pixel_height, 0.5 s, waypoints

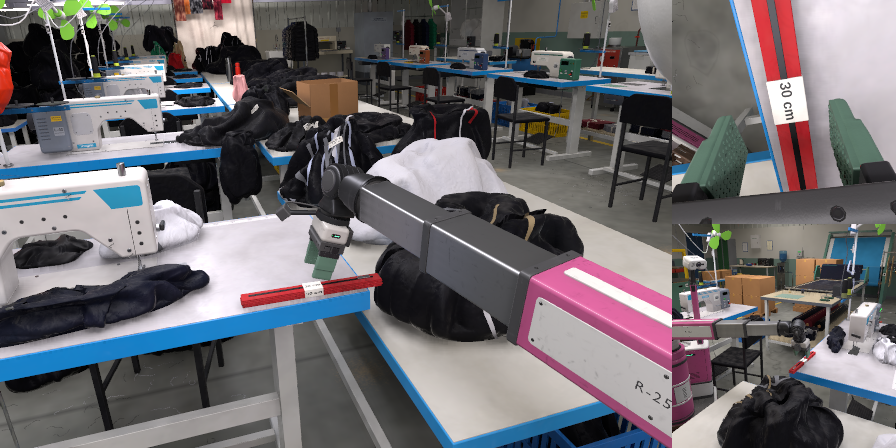R -53 458 941, -32 94 -8, -26 0 96, 63. Camera 523, -1 36 93, 100 3 0

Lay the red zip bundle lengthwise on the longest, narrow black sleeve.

R311282026500500500484
